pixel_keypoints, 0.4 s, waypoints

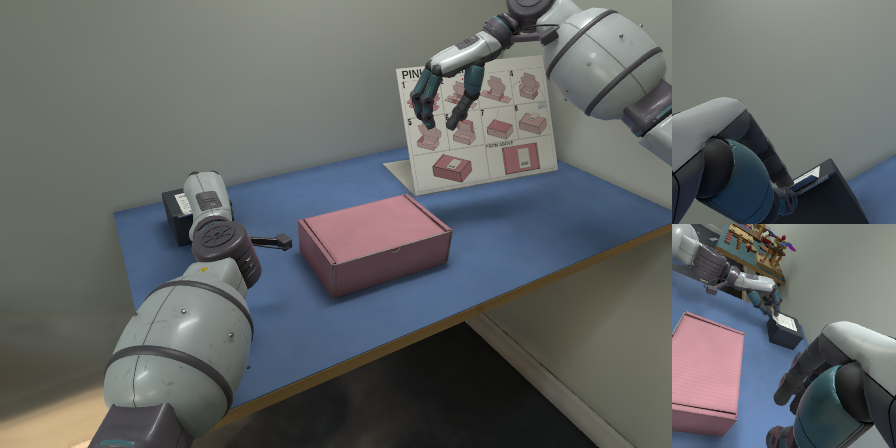R 207 -205 901, -14 84 52, -99 -7 -15, 24, tips 21 36 153, 30 80 155, 6 80 154. L -251 -29 880, -35 17 92, 31 95 -6, 0, tips 22 -50 152, 25 -68 155, 9 -55 89. Base. Camera 541, 0 -84 -54

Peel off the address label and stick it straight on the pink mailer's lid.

R620249500615345500592341499t500500500i500501500m500500500 L377455500372485500369470500t501488496i502515495m500500493 B500500500
